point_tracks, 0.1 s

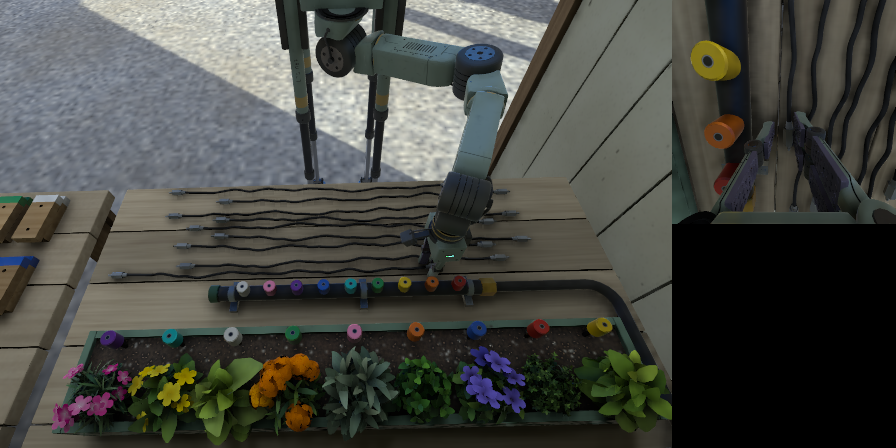R 212 91 760, 2 56 83, -7 -83 56, 24. Base. Camera 716, -2 -55 -83
0: (443.5, 235.8, 0.660)
1: (432.8, 273.3, 0.747)
2: (428.3, 255.4, 0.772)
base: (0.000, 0.000, 0.000)

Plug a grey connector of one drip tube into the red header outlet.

0: (443.9, 238.7, 0.659)
1: (433.1, 275.9, 0.746)
2: (428.7, 258.0, 0.771)
